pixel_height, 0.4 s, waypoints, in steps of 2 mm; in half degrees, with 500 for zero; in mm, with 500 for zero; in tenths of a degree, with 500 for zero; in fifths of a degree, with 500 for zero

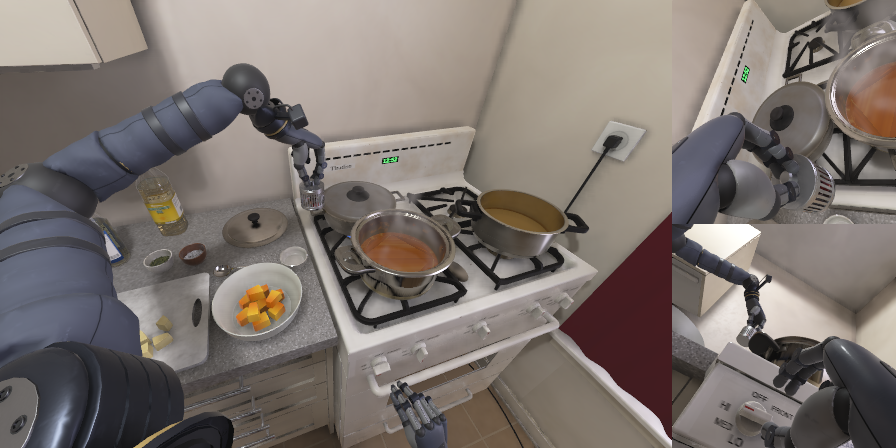R 136 652 220, -47 -1 88, 2 -100 0, 35, tips 15 22 125, 23 72 125, 6 72 125, -10 40 66, -21 39 60. L -59 280 520, 0 100 0, -69 0 -73, 6, tips 15 -40 124, 24 -59 125, 6 -63 125, -10 -43 56, -22 -42 51. Base. Head 32 38. Camera 1474, 0 61 79, 100 0 0

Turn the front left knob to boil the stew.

R396393411500500500499t500499500i500500500m500500500r500500500l500500500 L309179597500500500494t503480492i498509497m500510495r500500500l501500500 B500500500
